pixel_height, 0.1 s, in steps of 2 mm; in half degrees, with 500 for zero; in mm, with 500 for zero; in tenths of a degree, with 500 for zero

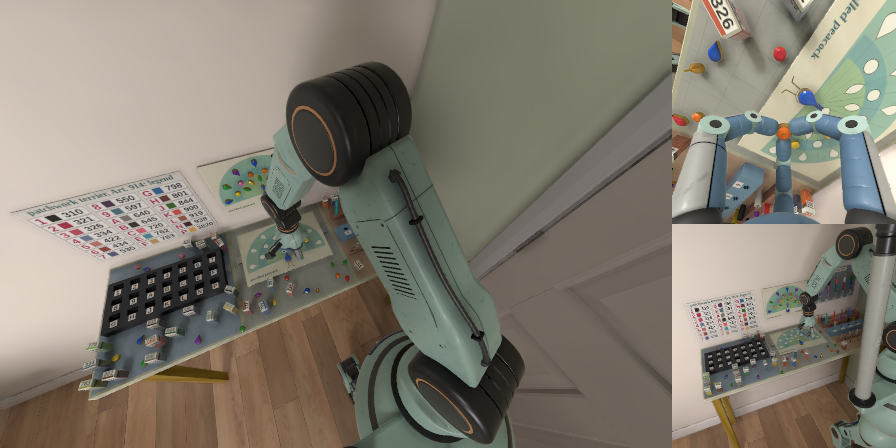R -134 664 368, 0 100 0, -48 0 88, 15, tips 0 -15 132, 13 7 132, -14 7 132. Base. Camera 1532, 0 81 59, 100 0 0

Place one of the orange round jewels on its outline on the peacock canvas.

R284241433500501500485t500501499i498499498m503499498 B500500500
